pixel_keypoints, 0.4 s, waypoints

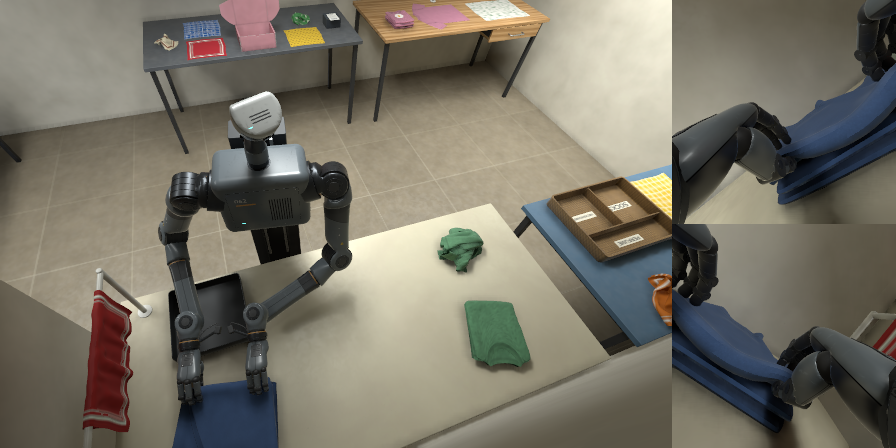R -433 535 1053, 9 95 29, 16 28 -95, 23, tips 17 30 123, 25 69 125, 6 71 124, -14 69 122. L -256 518 1073, 7 95 30, -16 -29 94, 22, tips 17 -31 123, 25 -69 125, 6 -70 124, -14 -69 122. Base. Camera 1252, 4 -59 -81

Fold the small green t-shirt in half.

R353678500365705528361731513t499485501i501510500m500508500r500509499 L413667497420694525418719509t499515501i501491500m500492500r499491499 B500500500
